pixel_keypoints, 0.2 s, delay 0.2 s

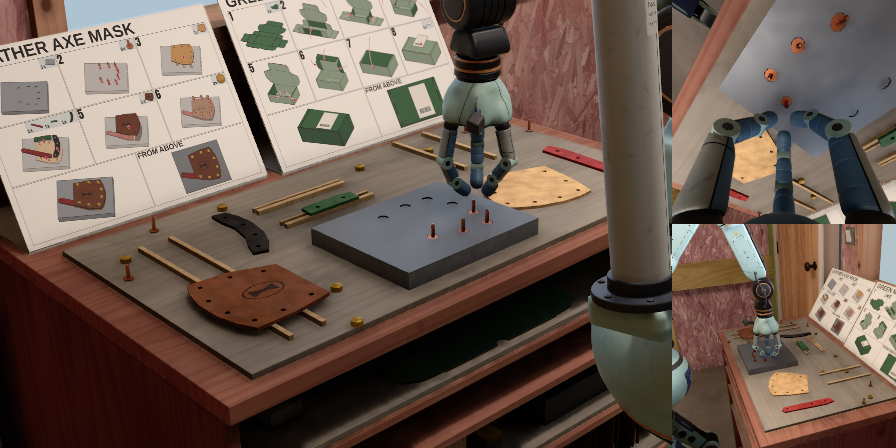R 190 -55 1514, 4 91 40, -79 -22 57, 18, tips 0 -17 147, 15 8 146, -15 8 146. Base. Camera 630, -4 -92 -40

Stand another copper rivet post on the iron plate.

R653277548665404546639396547t500500499i501501500m499501499 B500500500
